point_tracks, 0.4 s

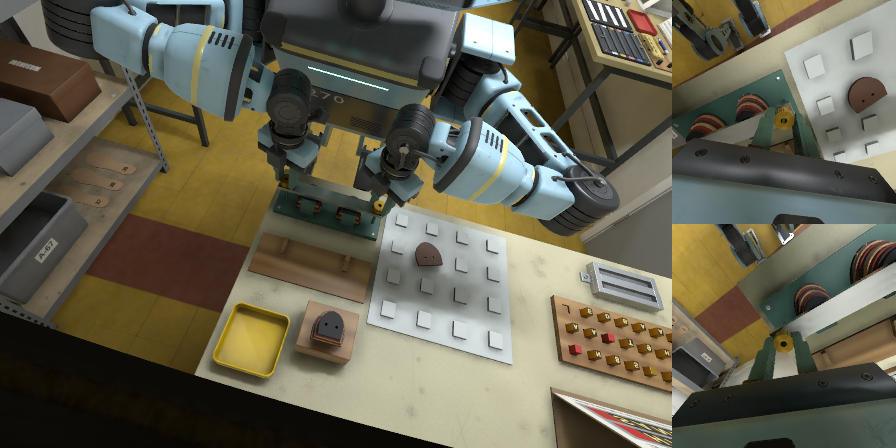R -108 -98 724, -15 53 84, 83 52 -18, 25. L 96 -41 724, -13 53 84, 64 69 -34, 25. Base. Camera 650, 15 -53 -84
0: (287.1, 137.0, 0.624)
1: (277.0, 172.7, 0.728)
2: (293.8, 183.1, 0.720)
10: (394.8, 167.3, 0.623)
11: (386.5, 211.2, 0.716)
12: (372.3, 197.1, 0.731)
base: (0.000, 0.000, 0.000)

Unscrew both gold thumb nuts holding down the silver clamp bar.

0: (287.4, 136.9, 0.624)
1: (277.7, 179.3, 0.719)
2: (293.3, 175.8, 0.730)
10: (394.4, 166.7, 0.623)
11: (387.2, 203.5, 0.727)
12: (371.1, 203.7, 0.721)
